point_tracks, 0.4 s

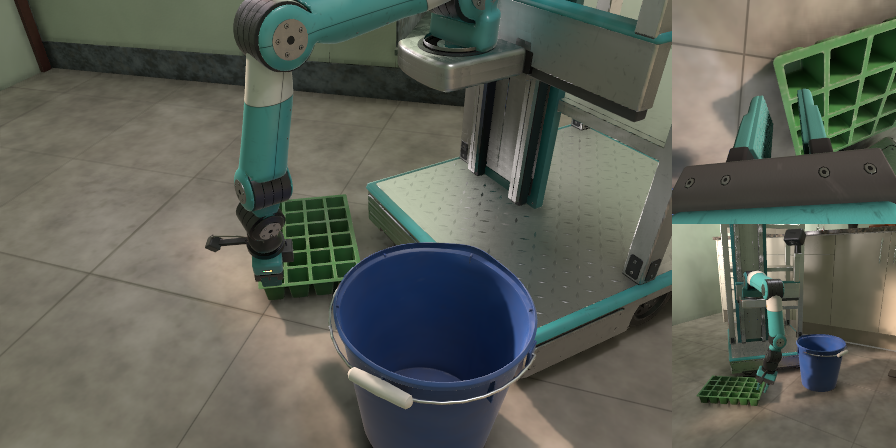R -129 98 1086, 0 59 81, -11 -80 58, 27. Camera 803, -5 -81 -58
0: (263.9, 237.9, 0.989)
1: (270.8, 282.2, 1.072)
2: (270.0, 261.9, 1.100)

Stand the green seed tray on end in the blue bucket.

0: (263.3, 241.7, 0.992)
1: (271.3, 284.7, 1.077)
2: (270.3, 264.2, 1.104)
